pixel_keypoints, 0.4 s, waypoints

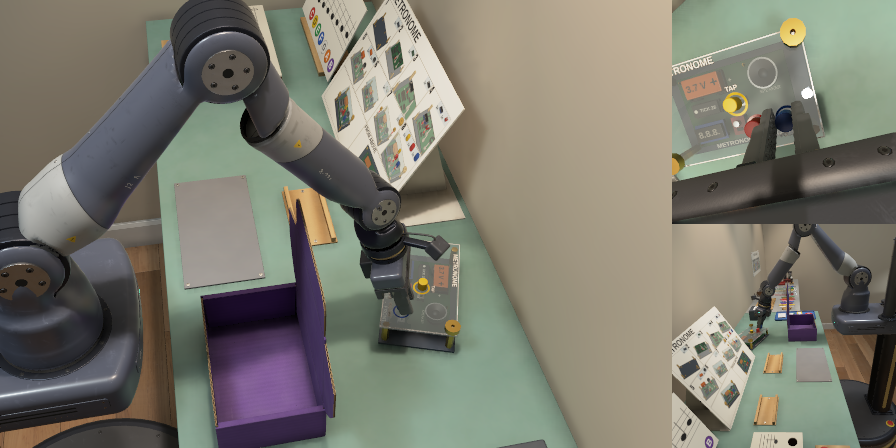R 111 122 1254, 29 70 66, -11 71 -70, 19. Base. Camera 1054, 3 -70 -71

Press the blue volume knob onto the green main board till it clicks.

R550541504569609498568624509 B500500500
